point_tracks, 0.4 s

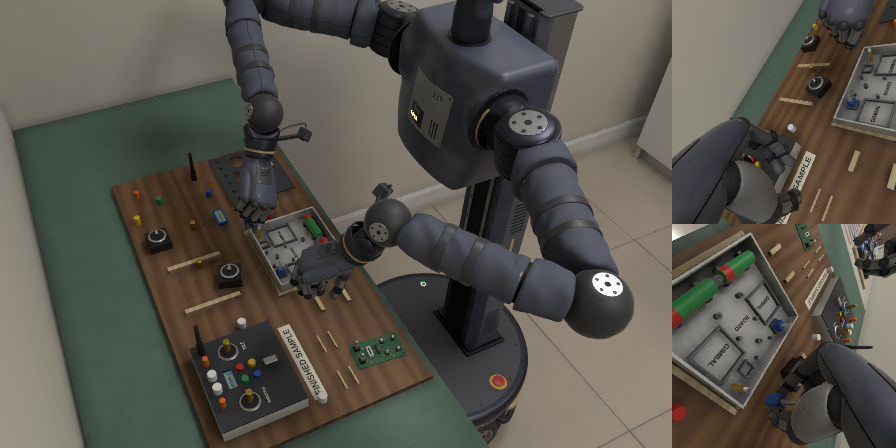R -180 -10 1356, -48 63 62, 37 78 -51, 2, tips 15 35 124, 16 59 125, 7 45 63, -10 42 56, -21 42 51. L -24 116 1148, -1 72 69, 98 12 -12, 23, tips 14 -27 124, 23 -66 125, 7 -65 125, -10 -40 66, -21 -40 59. Base. Camera 1018, 1 -72 -69
0: (271.5, 178.7, 1.282)
1: (245.5, 213.8, 1.361)
2: (248.7, 222.2, 1.350)
3: (0.015, 0.035, 0.124)
4: (0.016, 0.059, 0.125)
5: (0.007, 0.045, 0.063)
6: (-0.010, 0.042, 0.056)
7: (-0.021, 0.042, 0.051)
10: (320.9, 241.0, 1.065)
11: (333.7, 291.5, 1.146)
12: (309.1, 288.0, 1.151)
13: (0.014, -0.027, 0.124)
14: (0.023, -0.066, 0.125)
15: (0.007, -0.065, 0.125)
16: (-0.010, -0.040, 0.066)
17: (-0.021, -0.040, 0.059)
base: (0.000, 0.000, 0.000)

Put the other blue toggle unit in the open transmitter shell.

0: (287.9, 189.0, 1.292)
1: (261.3, 225.1, 1.368)
2: (264.9, 232.5, 1.359)
3: (0.016, 0.047, 0.119)
4: (0.018, 0.046, 0.121)
5: (0.007, 0.044, 0.064)
6: (-0.010, 0.042, 0.057)
7: (-0.021, 0.041, 0.052)
10: (320.9, 241.3, 1.066)
11: (333.6, 291.6, 1.146)
12: (309.3, 288.2, 1.151)
13: (0.015, -0.027, 0.124)
14: (0.023, -0.065, 0.125)
17: (-0.021, -0.040, 0.060)
